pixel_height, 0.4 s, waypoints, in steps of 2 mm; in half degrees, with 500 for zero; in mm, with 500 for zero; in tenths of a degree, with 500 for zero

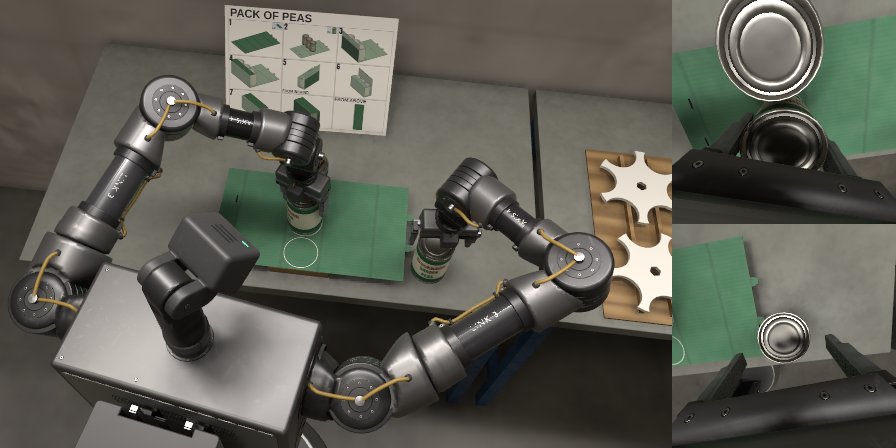R 272 1215 692, 0 98 17, 100 0 -2, 110. L -18 1255 806, 4 100 6, 88 0 -47, 82. Base. Camera 2227, 4 86 51, 100 -4 0

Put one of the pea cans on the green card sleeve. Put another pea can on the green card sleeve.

R434249477500500500500 L304203481500500500520 B500500500
